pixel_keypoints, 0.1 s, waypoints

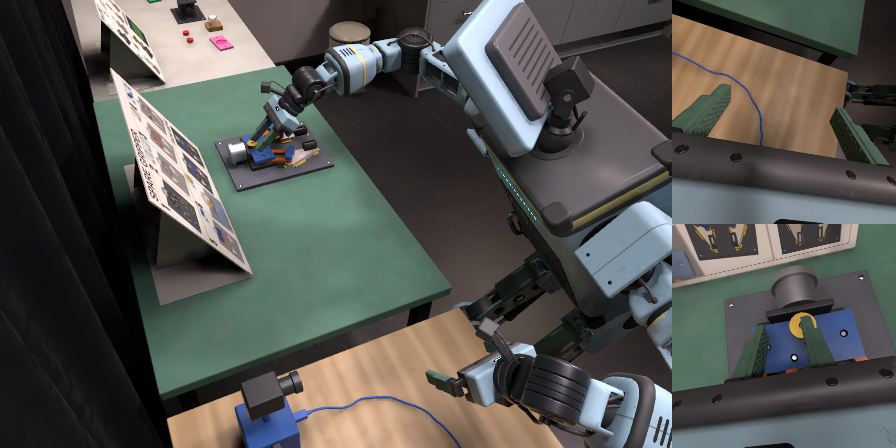R -211 -222 1452, -68 68 29, -41 -67 61, 37. L 208 227 883, -35 7 93, 87 -33 35, 110. Base. Camera 938, 1 -71 -70

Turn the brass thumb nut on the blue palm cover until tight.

R448334500424392502418376499 L671726500654680500592729501 B499500500
